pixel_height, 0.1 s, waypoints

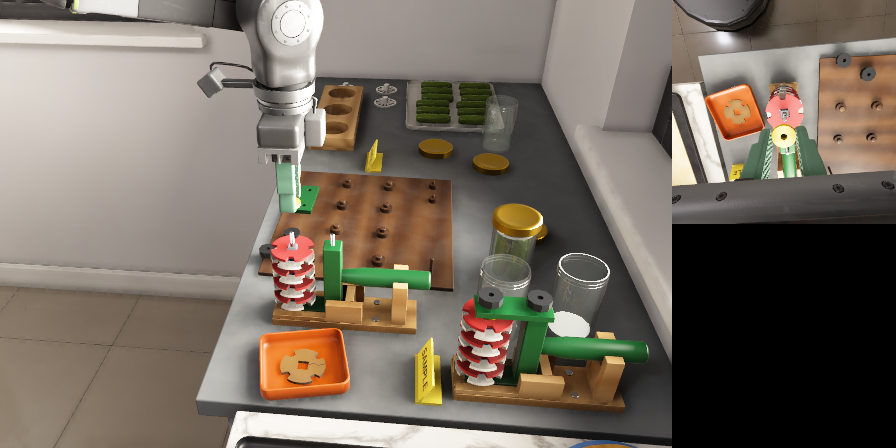R -62 400 670, 0 100 0, 10 0 99, 25. Base. Camera 596, 0 55 83, 100 1 0

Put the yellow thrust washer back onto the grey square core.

R289198191500499500490 B500500500
